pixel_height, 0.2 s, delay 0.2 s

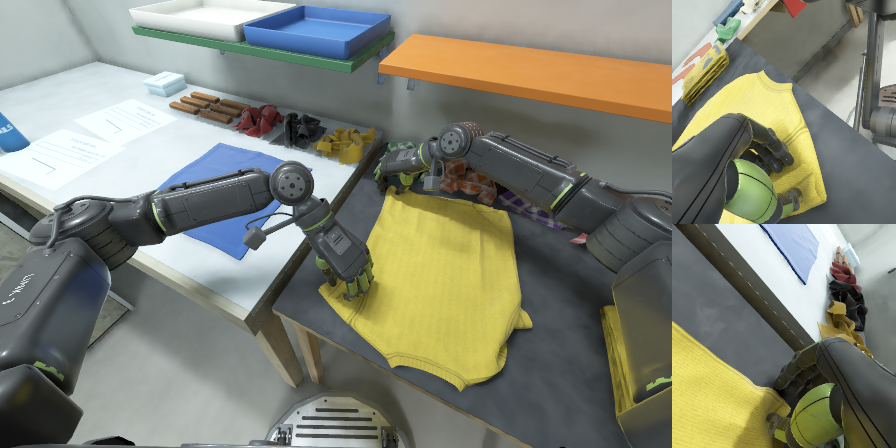R 145 457 523, 3 98 21, -90 -7 43, 26, tips 14 27 124, 21 67 125, 4 67 125, -13 68 122, -27 70 109. L 9 455 236, 3 100 -2, -78 4 62, 24, tips 15 -28 124, 21 -66 126, 4 -66 125, -13 -67 122, -28 -69 110. Base. Camera 473, 0 75 66, 100 0 0

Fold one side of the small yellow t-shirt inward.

R390189013500500500490t501505500i500494500m500496500r500494500l500494500 L339286016500500500489t500496500i500507500m500507500r500506500l500507500 B500500500
